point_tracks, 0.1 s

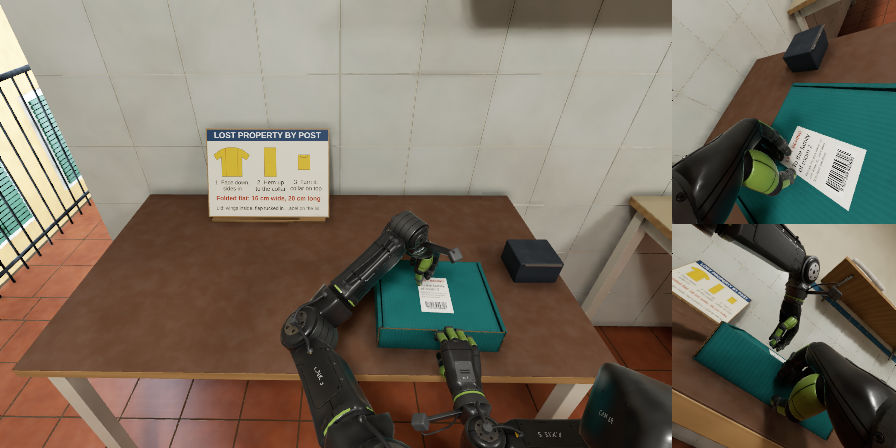R 236 279 835, 0 6 100, 0 -100 6, 25, tips 15 27 124, 21 67 125, 4 66 125, -13 67 121, -28 69 109. L 222 137 942, -4 83 56, -62 41 -66, 18, tips 15 -31 124, 21 -64 125, 4 -63 125, -13 -64 122, -28 -66 109. Base. Camera 1572, -1 -80 -60
0: (456.8, 363.7, 0.715)
1: (439.3, 356.6, 0.834)
2: (439.0, 336.5, 0.836)
3: (0.015, 0.027, 0.124)
4: (0.021, 0.067, 0.125)
5: (0.004, 0.066, 0.125)
6: (-0.013, 0.067, 0.121)
7: (-0.028, 0.069, 0.109)
10: (430.5, 238.6, 0.875)
11: (418.4, 280.4, 0.929)
12: (425.4, 272.9, 0.954)
13: (0.015, -0.031, 0.124)
14: (0.021, -0.064, 0.125)
15: (0.004, -0.063, 0.125)
16: (-0.013, -0.064, 0.122)
17: (-0.028, -0.066, 0.109)
base: (0.000, 0.000, 0.000)

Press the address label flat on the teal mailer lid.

5: (0.004, 0.067, 0.125)
6: (-0.013, 0.068, 0.121)
10: (428.8, 240.0, 0.884)
11: (416.9, 281.2, 0.938)
12: (423.9, 273.6, 0.963)
13: (0.014, -0.030, 0.124)
17: (-0.027, -0.065, 0.109)
